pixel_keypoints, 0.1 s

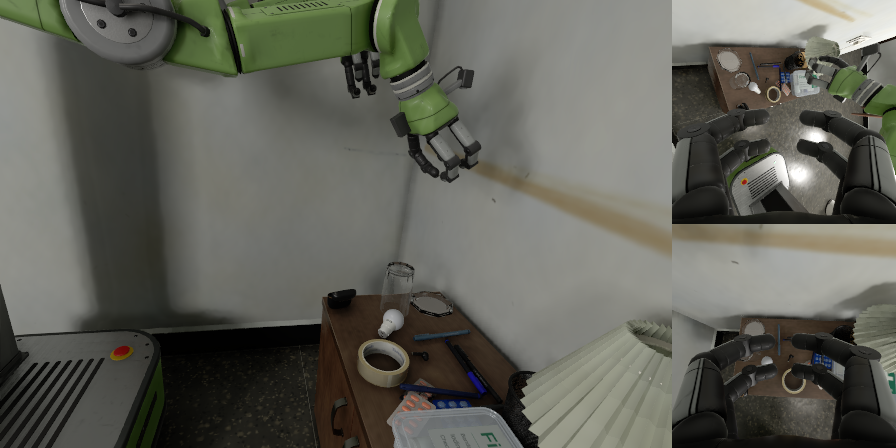R 192 -85 551, 50 75 44, 28 34 -90, 15, tips 18 -16 131, 18 15 130, -18 15 130, -18 -15 130. L 67 -292 701, 24 94 -26, 1 -27 -96, 29, tips 18 23 131, 18 -22 131, -18 -22 131, -18 22 131. Camera 445, 8 -94 -32

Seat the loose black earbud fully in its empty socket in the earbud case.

R586331502607423502619429502t500499500i500500500m500500500r500500500 L516231502531286506529306497t500500500i500501500m500501500r500499500
